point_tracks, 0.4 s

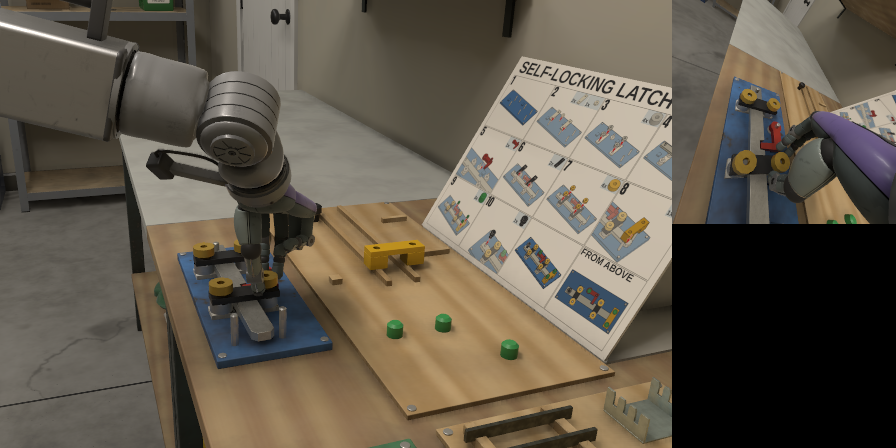R -82 58 777, -2 94 34, 21 -33 92, 30, tips 15 25 122, 23 70 123, 6 70 123, -8 32 78, -19 32 71. Base. Camera 376, 3 -94 -35
0: (261.9, 172.3, 0.736)
1: (256.6, 282.3, 0.754)
2: (269.8, 265.2, 0.800)
3: (0.015, 0.025, 0.122)
4: (0.023, 0.070, 0.123)
5: (0.006, 0.070, 0.123)
6: (-0.008, 0.032, 0.078)
7: (-0.019, 0.032, 0.071)
base: (0.000, 0.000, 0.000)

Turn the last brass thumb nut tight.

0: (262.1, 173.8, 0.735)
1: (275.9, 282.0, 0.759)
2: (251.1, 267.6, 0.794)
5: (0.006, 0.069, 0.123)
6: (-0.009, 0.031, 0.077)
7: (-0.018, 0.033, 0.071)
